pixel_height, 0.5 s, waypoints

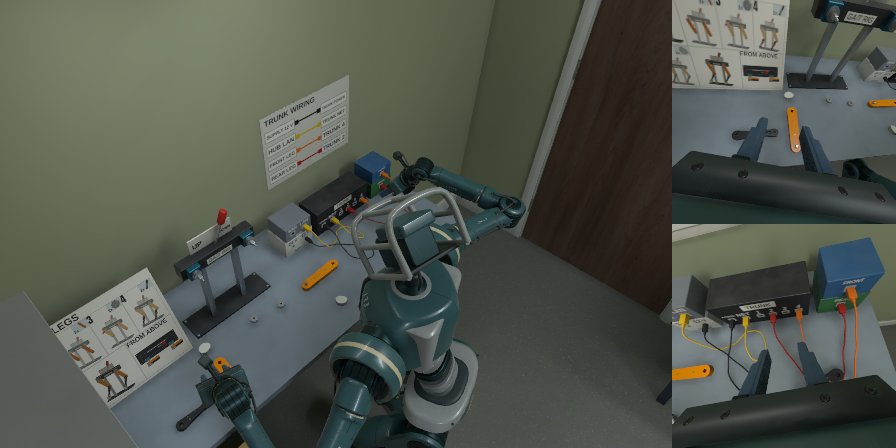R 174 1251 1444, -49 78 39, 63 1 78, 38. L -310 1200 687, -40 63 66, 86 1 51, 45. Base. Camera 1443, 0 70 71, 100 1 0

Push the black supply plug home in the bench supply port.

R353198181499504500498 L214374242 B500500500
